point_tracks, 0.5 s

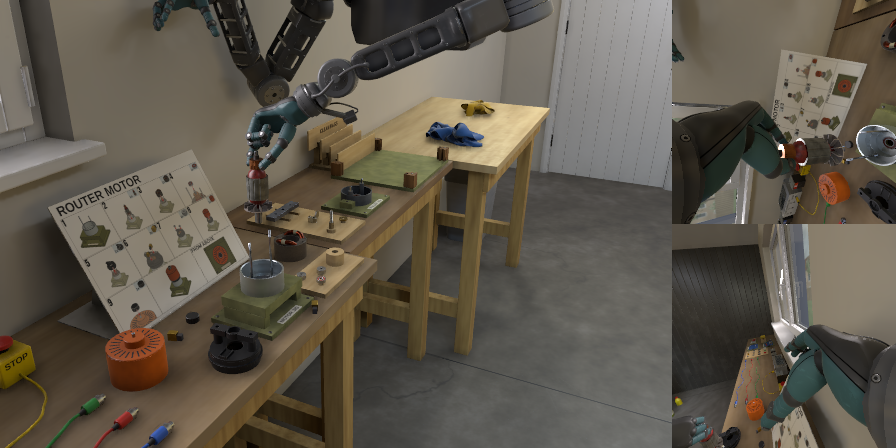R -314 -425 1346, 20 89 -40, -82 -7 -57, 96, tips 15 -12 123, 21 106 124, 4 106 125, -13 107 122. L -152 -121 1214, -44 88 -16, 74 26 -62, 10, tips 16 -29 124, 16 -64 125, 6 -44 63, -10 -43 56. Base. Camera 1548, -1 -92 -40
0: (182.6, -17.4, 1.394)
1: (213.7, 30.7, 1.378)
2: (161.9, 17.3, 1.313)
3: (0.015, -0.012, 0.123)
4: (0.021, 0.106, 0.124)
5: (0.004, 0.106, 0.125)
6: (-0.013, 0.107, 0.122)
10: (284.8, 107.3, 1.233)
11: (261.7, 161.9, 1.204)
12: (251.2, 158.7, 1.223)
13: (0.016, -0.029, 0.124)
14: (0.016, -0.064, 0.125)
15: (0.006, -0.044, 0.063)
16: (-0.010, -0.043, 0.056)
base: (0.000, 0.000, 0.000)

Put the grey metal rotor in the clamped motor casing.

0: (182.5, -17.4, 1.394)
1: (213.6, 30.7, 1.378)
2: (161.9, 17.4, 1.313)
10: (285.4, 129.1, 1.249)
11: (260.5, 182.8, 1.224)
12: (253.8, 180.5, 1.237)
13: (0.016, -0.052, 0.116)
14: (0.018, -0.042, 0.117)
